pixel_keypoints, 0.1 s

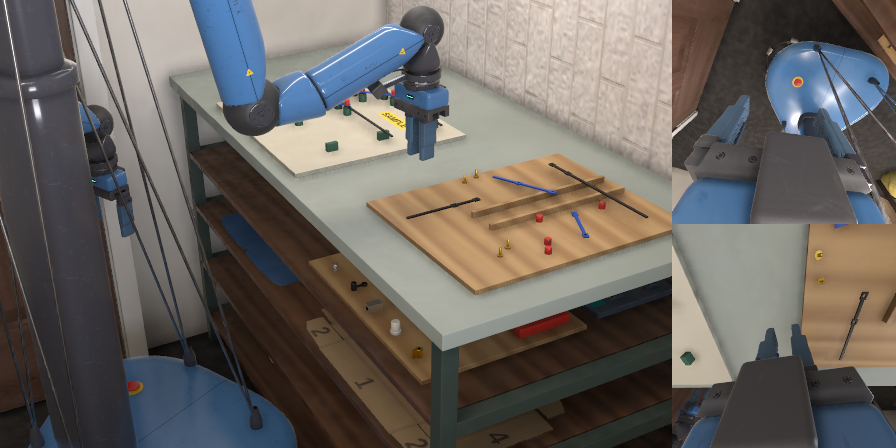R 153 -134 1673, 3 88 47, 59 36 -73, 22. L -472 -2 1942, 4 89 46, 79 26 -56, 94. Base. Camera 1508, -4 -89 -46

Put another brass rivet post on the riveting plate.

R600312467590403468607413468 L267420500 B500500500
